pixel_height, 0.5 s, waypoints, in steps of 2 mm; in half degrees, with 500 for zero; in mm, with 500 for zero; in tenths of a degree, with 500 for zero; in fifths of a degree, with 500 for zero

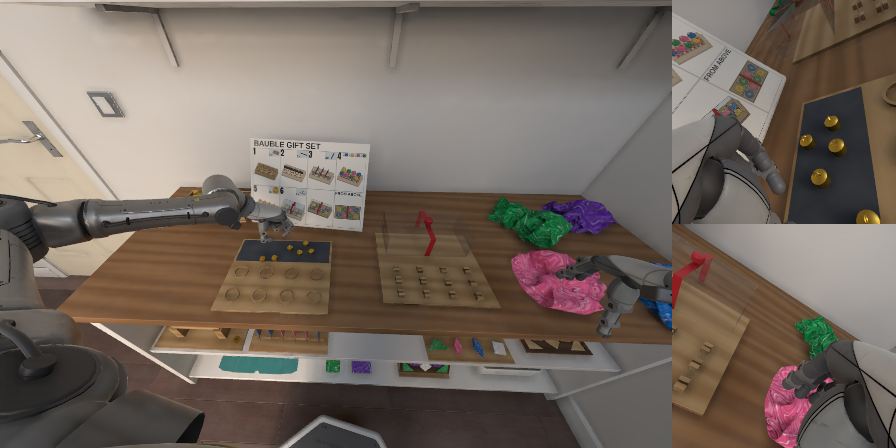R 491 412 231, 0 100 0, 24 0 97, 104, tips 9 -10 133, 25 112 135, 6 113 135, -11 113 131. L -191 527 514, 0 100 1, -87 0 -49, 15, tips 16 -29 122, 18 -73 123, 7 -47 80, -11 -44 71. Base. Head 14 42. Camera 1370, 0 67 74, 100 0 0

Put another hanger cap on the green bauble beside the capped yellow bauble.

R581298479t500500500i500500500r500500500 L286241419499510500501t500501500m500500499r500500500 B500500500
